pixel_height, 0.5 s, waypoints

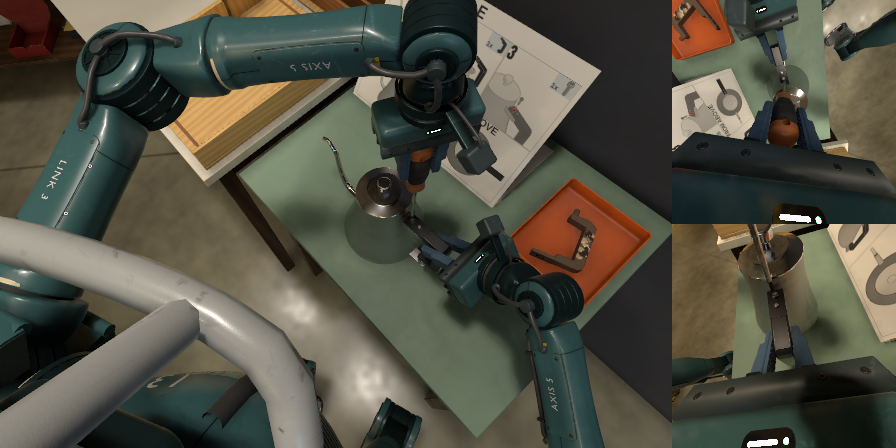R 96 660 238, -53 61 58, 74 0 67, 22. L 57 471 283, 0 100 0, -97 0 -23, 31. Base. Camera 782, -10 91 40, 99 11 0

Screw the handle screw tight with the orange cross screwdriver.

R435245122500500500479 L415167311500365500470 B500500500
